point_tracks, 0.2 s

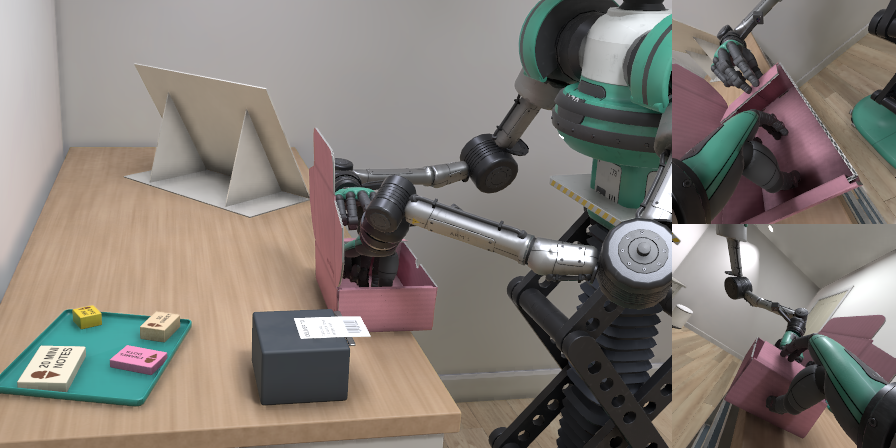R 58 34 1419, 11 88 -47, 16 -48 -86, 67, tips 15 8 125, 24 90 126, 6 90 125, -10 40 65, -22 39 59. L 63 122 1313, -4 95 32, 18 32 -93, 59, tips 14 -10 124, 23 -84 125, 6 -85 125, -10 -40 64, -22 -40 58. Base. Camera 1403, 5 -95 -31
0: (360.3, 182.6, 1.475)
1: (364.4, 254.6, 1.457)
2: (374.4, 231.1, 1.382)
3: (0.015, 0.008, 0.125)
4: (0.024, 0.090, 0.126)
5: (0.006, 0.090, 0.125)
6: (-0.010, 0.040, 0.065)
7: (-0.022, 0.039, 0.059)
10: (379.7, 228.5, 1.274)
11: (380.8, 311.4, 1.276)
12: (369.5, 290.7, 1.349)
13: (0.014, -0.010, 0.124)
14: (0.023, -0.084, 0.125)
15: (0.006, -0.085, 0.125)
16: (-0.010, -0.040, 0.064)
17: (-0.022, -0.040, 0.058)
base: (0.000, 0.000, 0.000)

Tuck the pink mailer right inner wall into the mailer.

0: (361.5, 182.8, 1.454)
1: (365.4, 253.0, 1.439)
2: (371.4, 244.6, 1.394)
3: (0.016, 0.035, 0.122)
4: (0.023, 0.077, 0.126)
5: (0.006, 0.076, 0.124)
6: (-0.010, 0.040, 0.062)
7: (-0.021, 0.039, 0.056)
10: (379.9, 237.1, 1.277)
11: (382.3, 320.4, 1.276)
12: (370.2, 298.3, 1.354)
13: (0.015, -0.008, 0.124)
14: (0.023, -0.087, 0.125)
15: (0.006, -0.086, 0.125)
16: (-0.010, -0.040, 0.065)
base: (0.000, 0.000, -0.001)
